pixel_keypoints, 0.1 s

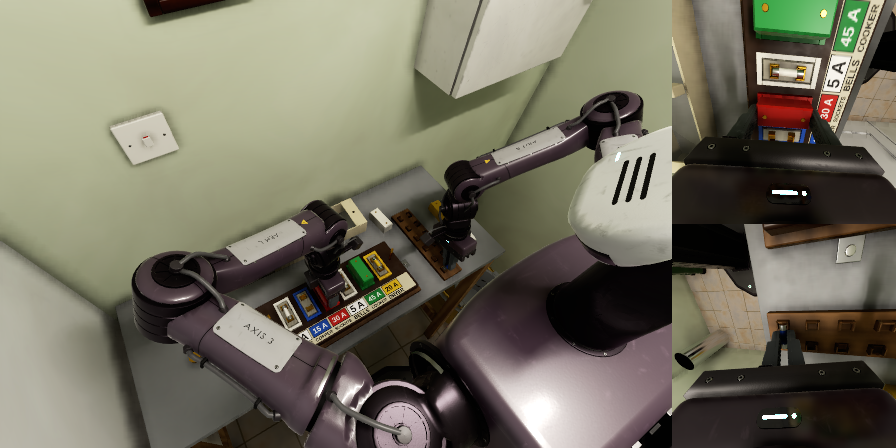R 314 109 970, 11 72 68, -51 -55 66, 9. L -28 165 880, -2 57 82, 51 71 -48, 71. Base. Camera 1734, 2 -57 -82

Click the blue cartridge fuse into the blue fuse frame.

R619509487615558492611551486 L487563501499621498478573504 B500500500
